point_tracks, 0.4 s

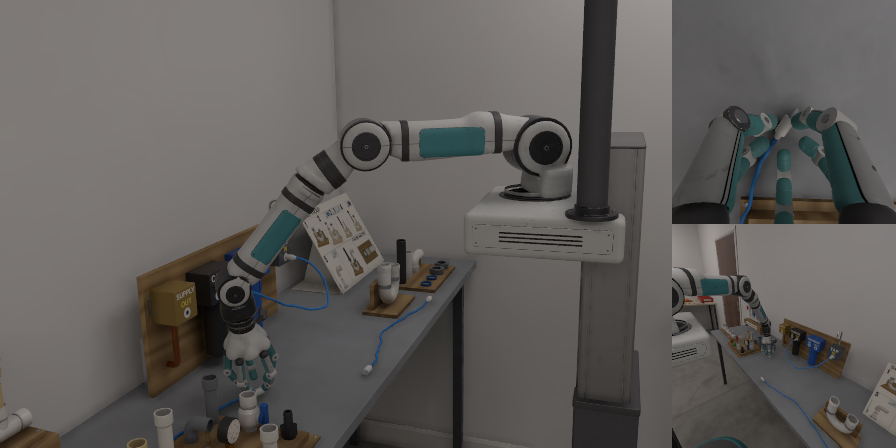R -182 357 1521, 14 90 42, 32 36 -88, 37, tips 0 -26 147, 25 -8 147, 16 21 147, -16 21 147, -24 -8 146. Base. Camera 711, -4 -98 -22
0: (244.3, 336.9, 1.471)
1: (252.2, 373.5, 1.546)
2: (257.6, 387.7, 1.497)
3: (0.000, -0.026, 0.147)
4: (0.025, -0.008, 0.147)
5: (0.016, 0.021, 0.147)
6: (-0.016, 0.021, 0.147)
7: (-0.024, -0.008, 0.146)
base: (0.000, 0.000, 0.000)

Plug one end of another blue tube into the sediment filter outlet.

0: (246.2, 342.9, 1.478)
1: (253.5, 378.9, 1.554)
2: (259.1, 393.3, 1.504)
4: (0.025, -0.009, 0.147)
5: (0.016, 0.022, 0.147)
6: (-0.016, 0.022, 0.147)
7: (-0.024, -0.009, 0.146)
